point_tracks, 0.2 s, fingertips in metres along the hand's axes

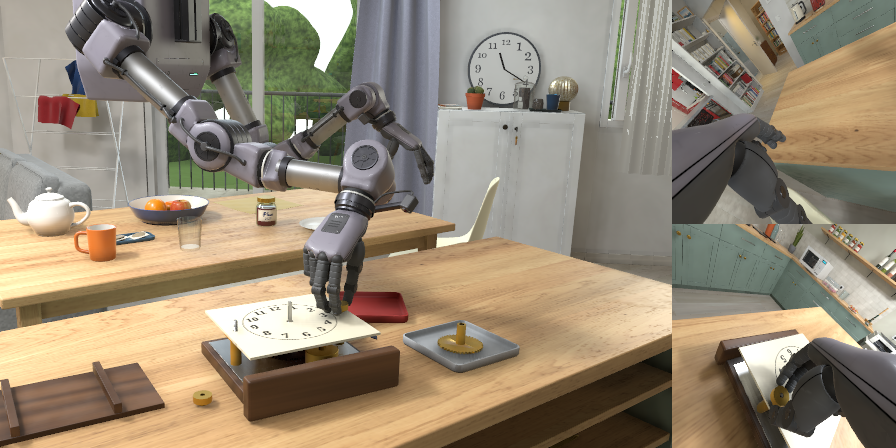R 7 120 1036, -2 97 23, -53 18 -83, 27, tips 15 26 124, 22 68 125, 5 67 125, -11 40 66, -27 37 59. L 173 -118 1698, -2 97 23, -95 -9 29, 96, tips 15 12 123, 26 -105 124, 5 -106 125, -16 -106 122, -40 -102 103. Base. Camera 1301, 2 -97 -23
0: (341.2, 225.0, 1.008)
1: (347.2, 296.5, 1.055)
2: (331.3, 304.9, 1.017)
3 thumb: (0.015, 0.026, 0.124)
4 index: (0.022, 0.068, 0.125)
5 middle: (0.005, 0.067, 0.125)
6 ring: (-0.011, 0.040, 0.066)
7 little: (-0.027, 0.037, 0.059)
10: (405.5, 128.6, 1.671)
11: (380.9, 174.6, 1.715)
12: (426.0, 177.9, 1.682)
13 thumb: (0.015, 0.012, 0.123)
14 index: (0.026, -0.105, 0.124)
15 middle: (0.005, -0.106, 0.125)
16 ring: (-0.016, -0.106, 0.122)
17 little: (-0.040, -0.102, 0.103)
base: (0.000, 0.000, 0.000)

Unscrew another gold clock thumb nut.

0: (341.2, 225.6, 1.009)
1: (345.7, 297.7, 1.052)
2: (332.9, 304.8, 1.020)
3 thumb: (0.015, 0.030, 0.124)
4 index: (0.022, 0.064, 0.125)
5 middle: (0.005, 0.063, 0.125)
6 ring: (-0.012, 0.040, 0.066)
7 little: (-0.027, 0.038, 0.059)
10: (405.2, 128.6, 1.671)
11: (380.7, 174.7, 1.716)
12: (425.7, 178.0, 1.682)
